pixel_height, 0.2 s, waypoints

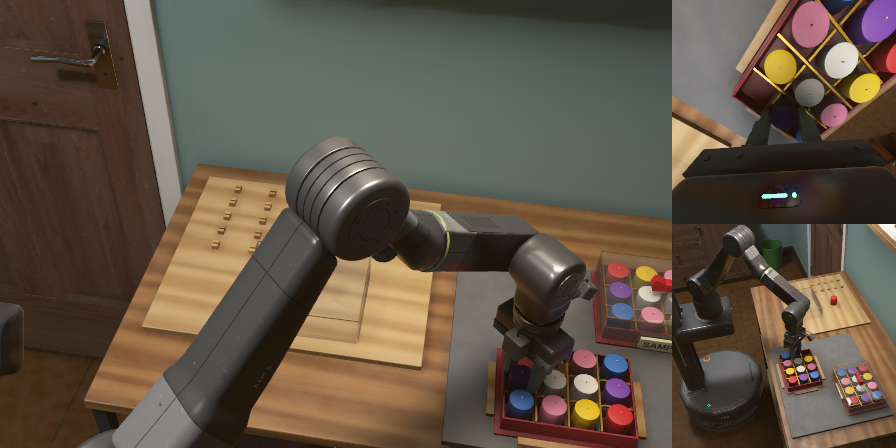R 289 1005 748, 0 100 0, 57 0 -82, 38. Base. Camera 1066, 0 68 73, 100 -1 0

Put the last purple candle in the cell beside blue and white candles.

R522373060500500500512 B500500500
